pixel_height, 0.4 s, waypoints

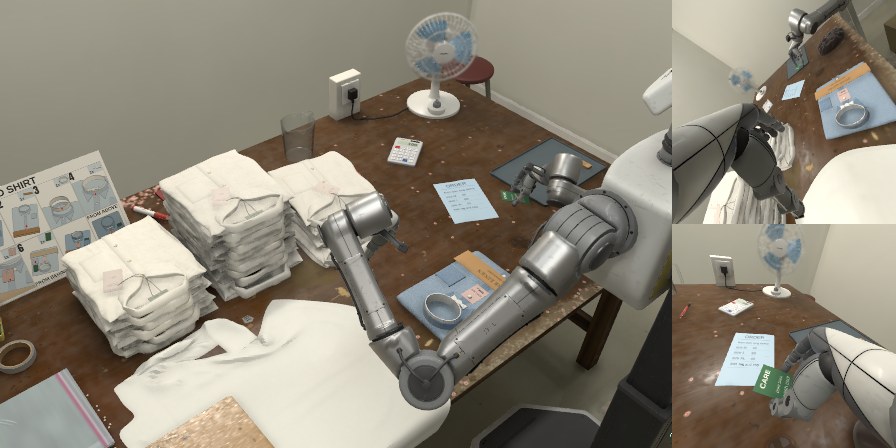R 540 1238 1570, -41 91 4, 14 1 99, 28, tips 13 18 134, 16 78 135, 7 47 78, -11 44 69. L 96 1030 1109, -19 97 14, -48 3 -88, 104, tips 9 10 133, 25 -112 135, 6 -113 135, -11 -113 131. Base. Camera 1373, 0 65 76, 100 0 0

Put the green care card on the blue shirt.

R485218129499472502497t500502500i500499500m500500500r500500500 L376248342500500500500t500500500i500500500m500500500r500500500
